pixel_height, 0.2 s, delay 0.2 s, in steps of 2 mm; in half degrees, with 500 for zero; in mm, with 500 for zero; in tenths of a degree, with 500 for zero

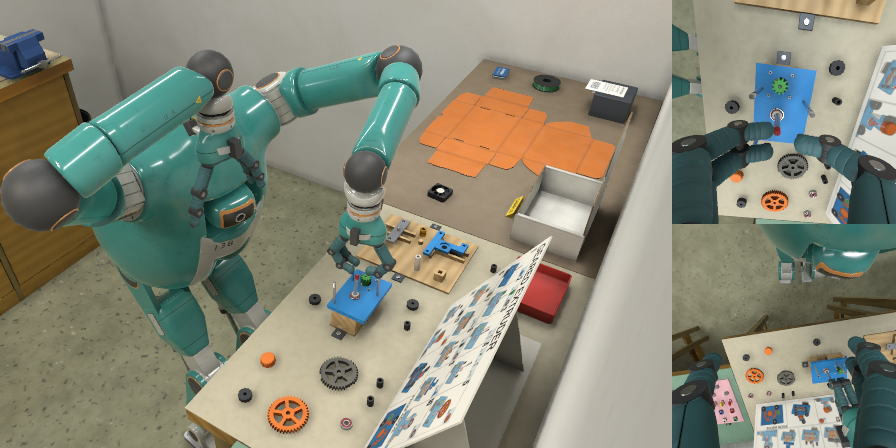R -189 636 843, 0 100 0, 61 0 79, 126, tips 0 -75 146, 12 74 147, -12 74 147. L 53 806 832, 0 100 0, 89 0 -46, 18, tips 0 18 129, 12 -17 130, -12 -17 131. Base. Camera 1783, 0 64 77, 100 -1 0

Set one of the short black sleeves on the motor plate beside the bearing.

R226197574 L396284483499439500499t500500500i500500500m500500500 B500500500
